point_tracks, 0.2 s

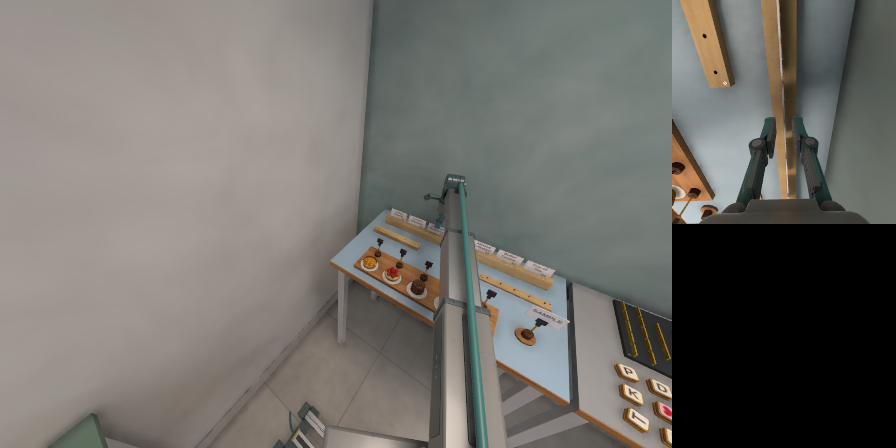R 507 1 1105, 0 78 62, 62 -49 62, 20. Base. Camera 795, 0 -78 -62
0: (445.4, 202.8, 1.030)
1: (436.5, 225.2, 1.093)
2: (439.2, 221.2, 1.117)
base: (0.000, 0.000, 0.000)

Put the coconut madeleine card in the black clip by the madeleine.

0: (444.3, 205.7, 1.040)
1: (435.5, 227.7, 1.103)
2: (438.3, 223.8, 1.127)
